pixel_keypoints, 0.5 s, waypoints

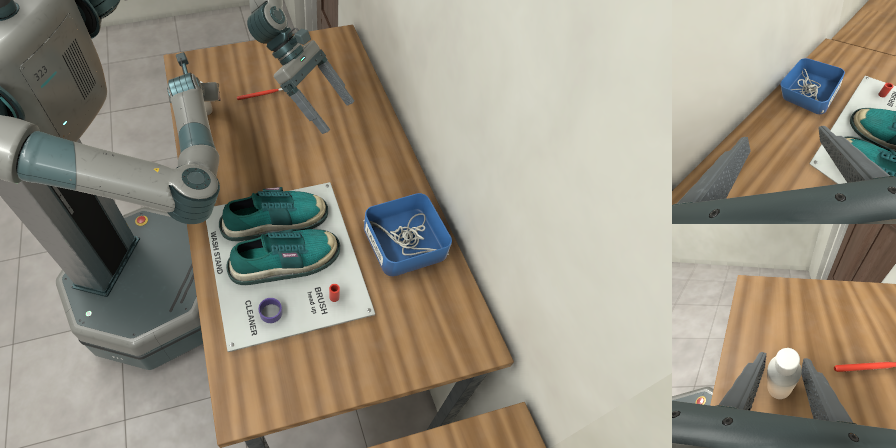R -390 -377 1548, -8 -18 98, 100 -8 6, 53. L 0 -268 1278, 60 71 38, -52 70 -49, 104. Base. Camera 1114, 1 -56 -83

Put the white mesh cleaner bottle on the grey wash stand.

R360305500356309500378307500 L469274500 B500500500
